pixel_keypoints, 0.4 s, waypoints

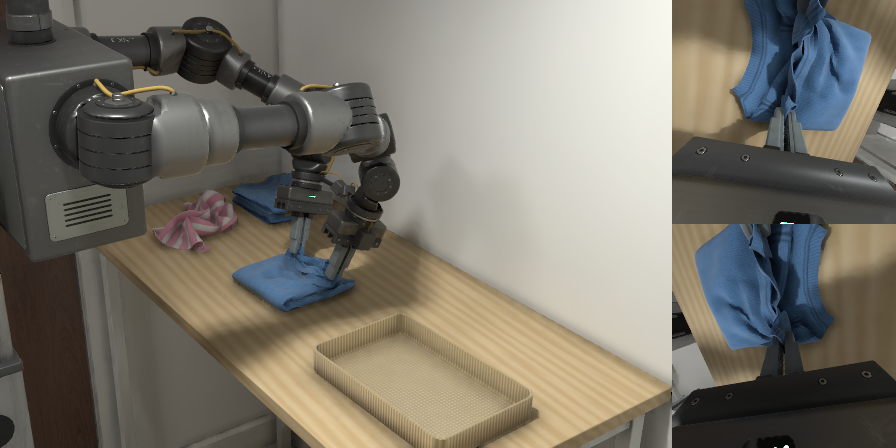R -3 91 1817, -39 85 35, 77 9 63, 5. L -77 48 1915, -15 99 5, -77 -9 -63, 4. Base. Camera 867, 0 -91 -41

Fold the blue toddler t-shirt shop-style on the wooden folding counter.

R522489499492569499507570503 L471446497457534497471535501 B500500500
